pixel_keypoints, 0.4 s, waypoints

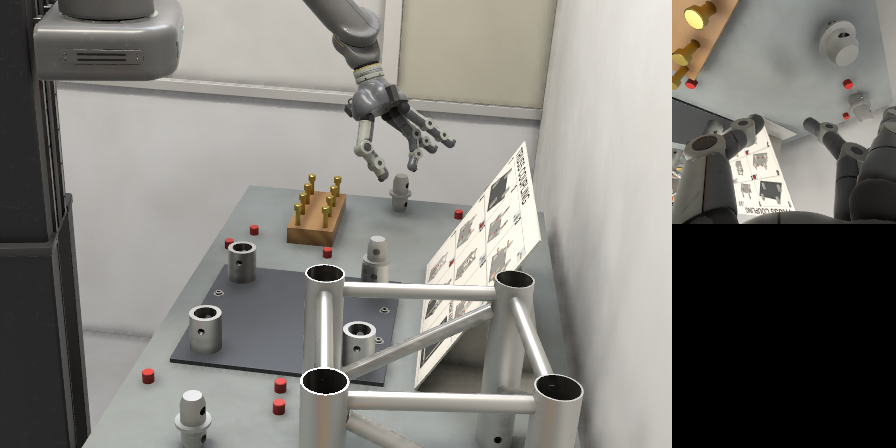R 122 -119 1840, 29 95 4, 80 -27 53, 53, tips 0 -39 176, 30 125 157, 0 37 179, -30 125 157. Base. Camera 775, 4 -91 -41

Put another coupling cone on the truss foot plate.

R539321554553403546575389554t500500500i500500500m500500500r500500500 B500500500
